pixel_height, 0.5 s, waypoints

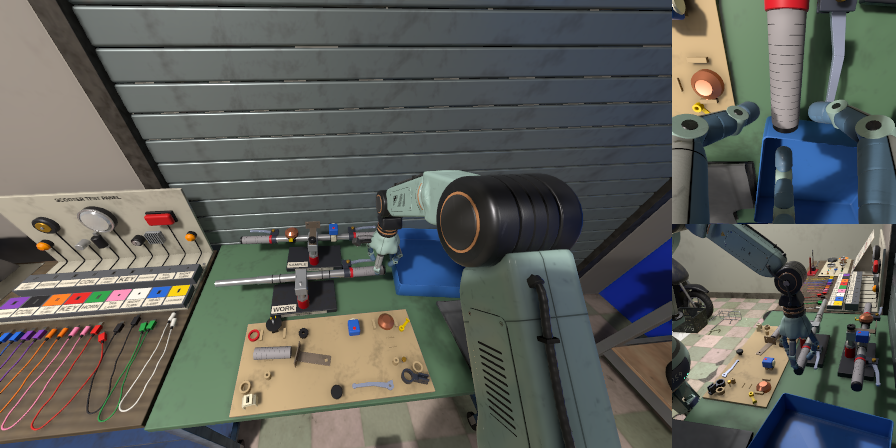R 151 590 498, 0 100 1, 40 -1 91, 51, tips 0 -34 146, 29 17 146, -29 17 146. Base. Camera 740, 0 64 77, 100 0 0

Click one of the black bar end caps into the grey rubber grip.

R379269116500500500499t500500500i500500500m500500500 B500500500
